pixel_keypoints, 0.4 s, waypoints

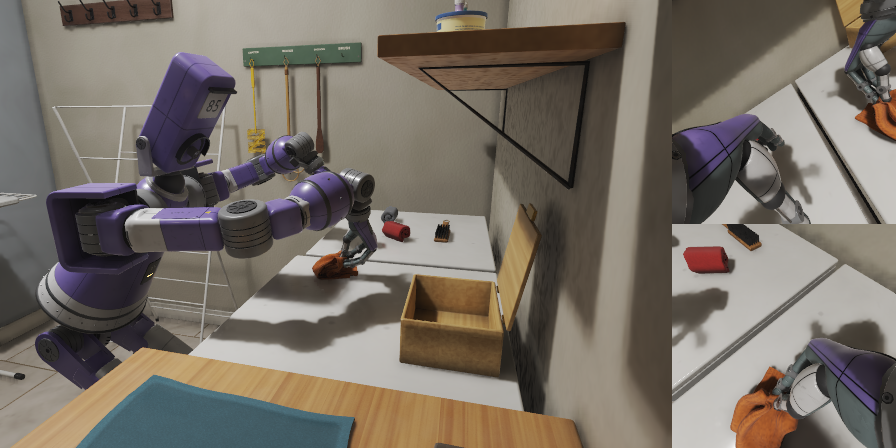R 28 87 1117, -54 70 46, 84 46 27, 0, tips 14 37 124, 22 50 126, 3 49 124, -13 47 122. L -6 -40 1309, 1 96 27, -99 -3 15, 96, tips 15 9 124, 21 -101 126, 4 -103 126, -13 -104 121. Base. Camera 435, -1 -96 -27

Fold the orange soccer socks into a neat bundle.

R547512510513553505519559505t505533483i497482490m501495496r500505500 L496421500480479499514480501t500500501i500498500m500500500r500500500 B500500500
